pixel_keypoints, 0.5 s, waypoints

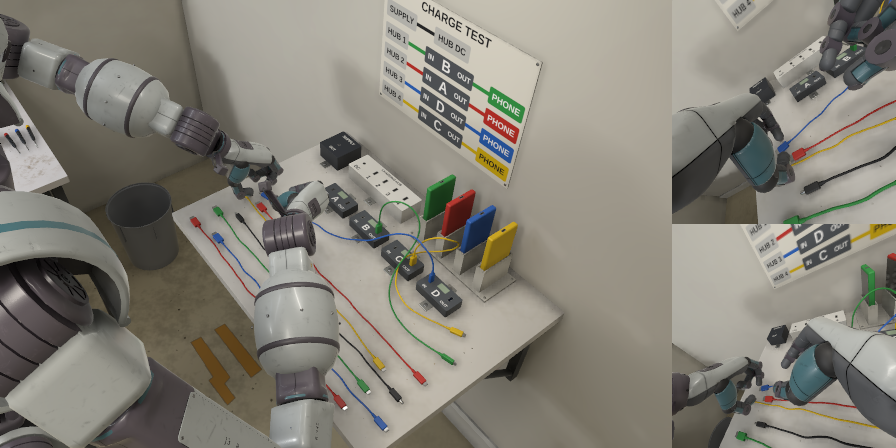R -110 -62 1354, -51 -11 85, 81 -38 44, 14, tips 22 34 153, 23 82 154, 9 55 93. L -191 -80 1493, 0 69 73, -81 43 -41, 11, tips 24 -36 133, 26 -80 135, 8 -54 93. Base. Camera 1882, 0 -69 -73

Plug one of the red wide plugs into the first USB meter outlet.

R475462500t500500500i500500500m500500499 L424414504425471505432465503t500495500i500505500m500500500 B500500500
